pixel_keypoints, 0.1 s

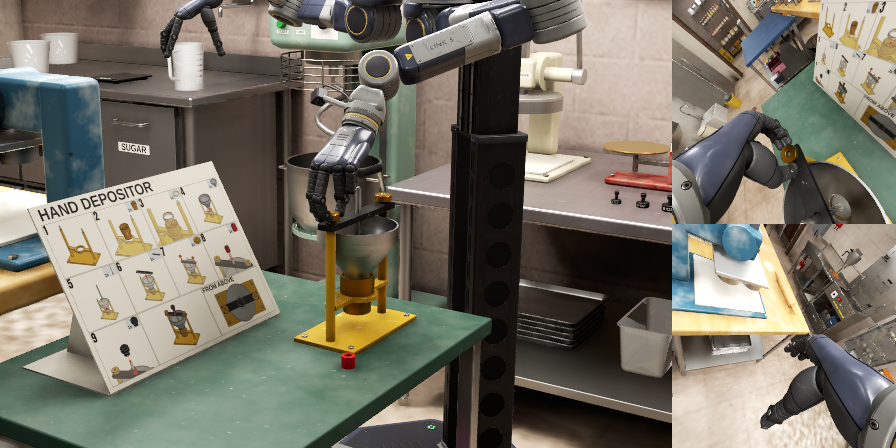R -311 -379 2254, -1 97 26, -97 6 -25, 96, tips 15 -12 123, 21 106 124, 4 106 125, -13 107 122, -28 104 102. L -7 -20 1646, -1 97 26, 57 -21 80, 28, tips 16 -24 124, 24 -67 125, 6 -66 125, -10 -40 58, -22 -40 52. Base. Camera 1419, 0 -97 -26

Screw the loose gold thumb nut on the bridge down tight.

R357159500384241500332243500t500500500 L494370500498475504490486497t500502500i500497500m500497500r499499500l501500501 B500500500
